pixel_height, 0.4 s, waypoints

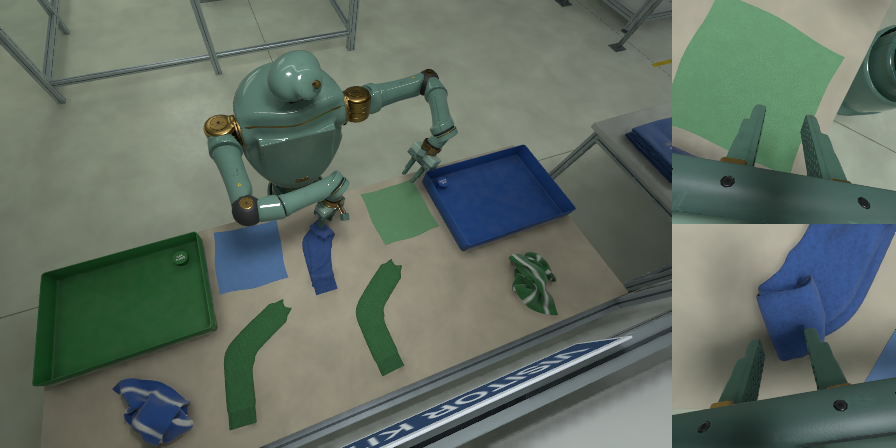R 1 1027 538, -15 98 -14, -68 -20 -70, 40. L 319 939 696, -36 90 -25, -57 0 82, 36. Base. Camera 1094, 4 89 46, 100 -4 0

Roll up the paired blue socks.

R326221047485501513500 L408175155500500500500
